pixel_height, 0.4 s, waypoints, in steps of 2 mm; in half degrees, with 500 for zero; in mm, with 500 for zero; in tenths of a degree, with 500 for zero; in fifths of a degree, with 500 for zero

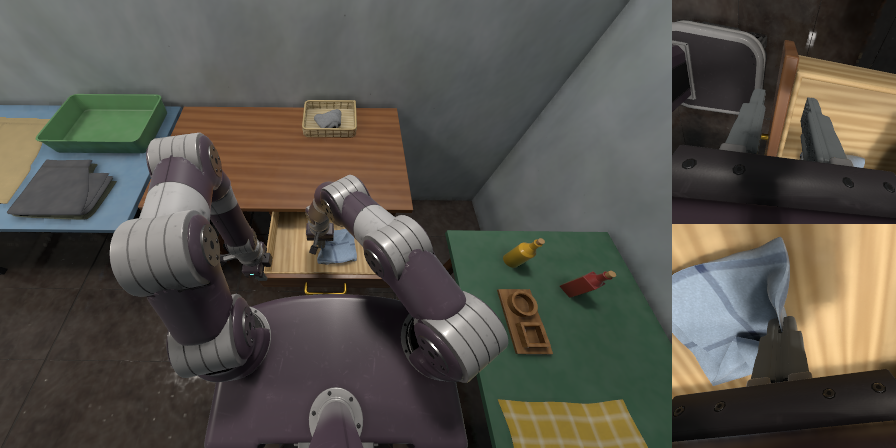R -54 914 433, 0 100 0, -100 0 1, 3. L -235 812 287, 0 100 0, 1 0 100, 38. Base. Head 0 60. Camera 1640, 0 87 49, 100 0 0

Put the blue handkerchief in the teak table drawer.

R315245352500500501497 L262270414 B500500500 E500499
